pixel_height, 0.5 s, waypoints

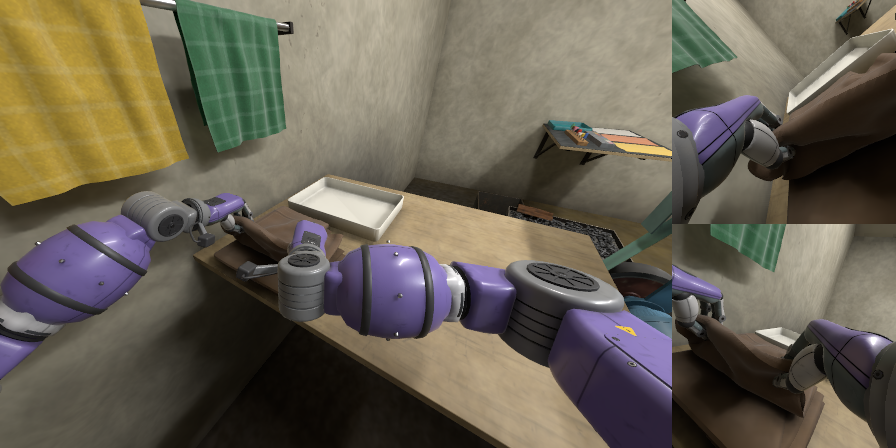R -86 337 390, -27 81 52, 22 -47 85, 3, tips 15 34 125, 21 52 126, 4 51 126, -13 49 123. L -244 340 485, 3 90 43, -38 41 -83, 3, tips 19 -40 123, 25 -58 126, 5 -57 126, -12 -51 123. Base. Head 6 34. Camera 428, 0 57 82, 100 0 0

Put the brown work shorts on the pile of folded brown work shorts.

R290264066504499497497t504535484i498478490m501489494r500499499 L236239062501500497497t500474488i495519492m499510495r500501499 B500500500 E500500
